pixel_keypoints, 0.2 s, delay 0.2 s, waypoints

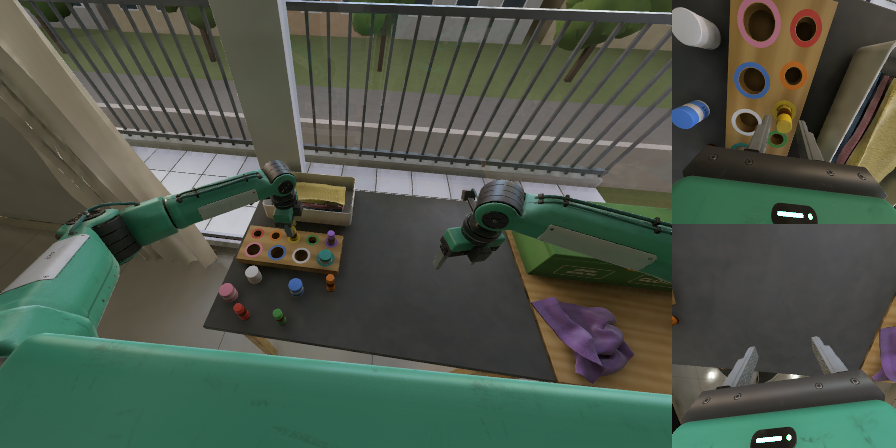R 295 93 612, 0 61 79, 99 -12 9, 80. L -144 12 793, 1 62 78, 8 -78 62, 37. Base. Head 5 52. Camera 722, 0 -61 -79

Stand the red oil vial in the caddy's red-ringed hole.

R639513501598558501636550500 L447458473455487477452509476 B499500500 E503500
